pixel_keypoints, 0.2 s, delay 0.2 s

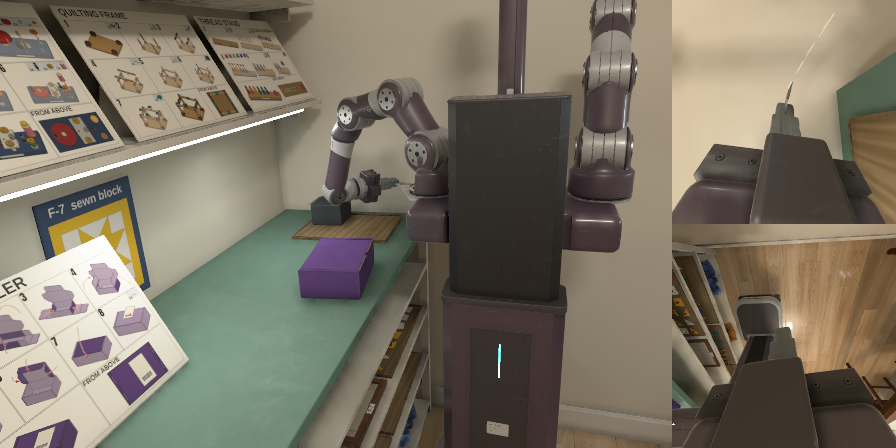R 736 -119 1437, 8 95 31, 97 -1 -23, 0. L 190 -137 1676, 87 -18 46, -6 89 46, 0. Base. Camera 561, -8 -95 -31

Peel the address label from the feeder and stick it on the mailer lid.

R762372500753436501764435499 L550440497584440482585431481 B500500500
